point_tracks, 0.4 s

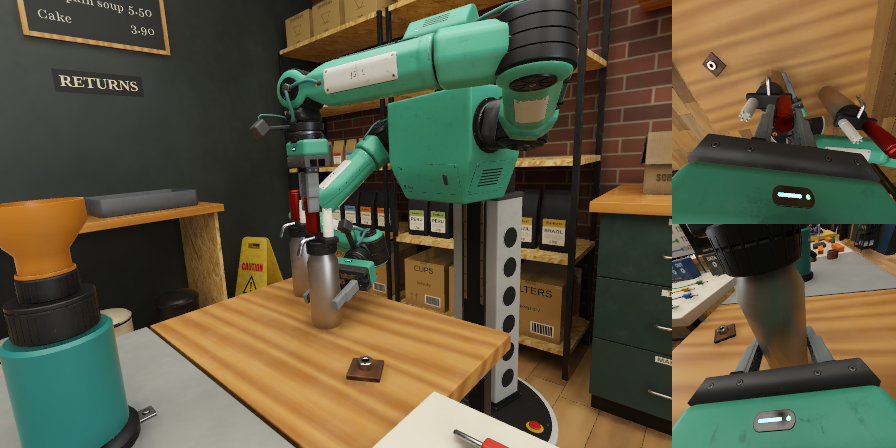R -25 146 719, -53 42 -74, -83 -5 56, 60. L -50 -36 712, 5 98 18, -39 -14 91, 27. Base. Camera 323, -6 -98 -18
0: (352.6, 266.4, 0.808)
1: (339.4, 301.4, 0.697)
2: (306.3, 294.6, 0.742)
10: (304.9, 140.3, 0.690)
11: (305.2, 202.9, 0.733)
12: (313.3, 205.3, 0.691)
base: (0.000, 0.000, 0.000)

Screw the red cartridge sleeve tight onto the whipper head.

0: (352.0, 265.9, 0.808)
1: (348.5, 303.0, 0.686)
2: (298.4, 293.3, 0.753)
10: (304.5, 140.3, 0.690)
11: (304.0, 202.5, 0.741)
12: (314.6, 205.8, 0.683)
